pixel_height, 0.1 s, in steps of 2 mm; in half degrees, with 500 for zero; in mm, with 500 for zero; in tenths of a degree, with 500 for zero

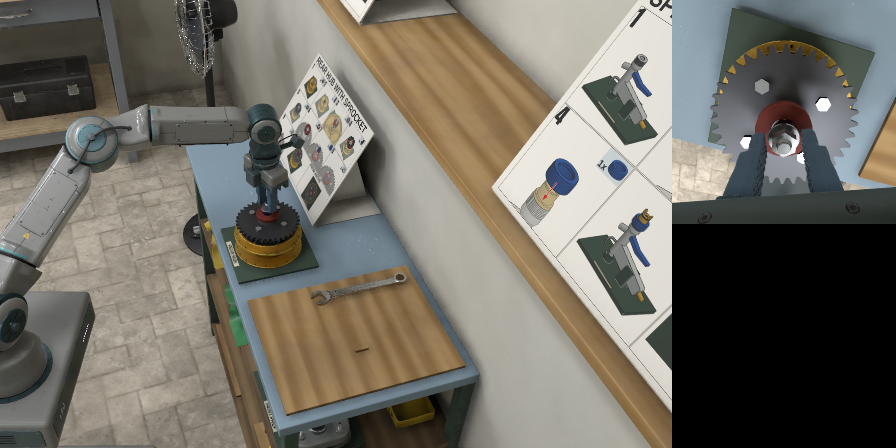R -118 1086 1304, 1 100 2, 65 1 -76, 29. Base. Camera 2067, 3 66 75, 100 -4 0

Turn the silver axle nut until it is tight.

R266202490499443499500 B500500500
